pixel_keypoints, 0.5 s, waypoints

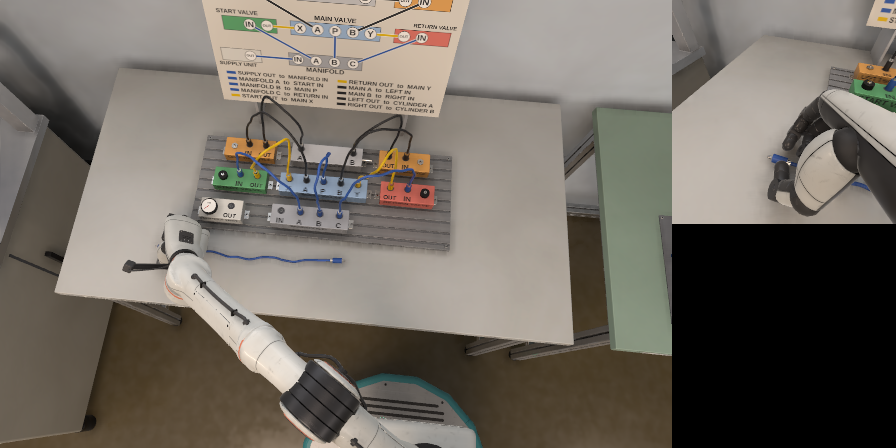R -443 59 1270, -51 28 82, 9 -92 37, 8, tips 24 46 155, 25 88 157, 9 62 105, -14 57 94, -30 56 85. Base. Camera 1230, 0 -32 -95

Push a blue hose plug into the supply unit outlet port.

R342518515329545513332526515t500500500i500499500m500500500r500500500l500500499 B500500500
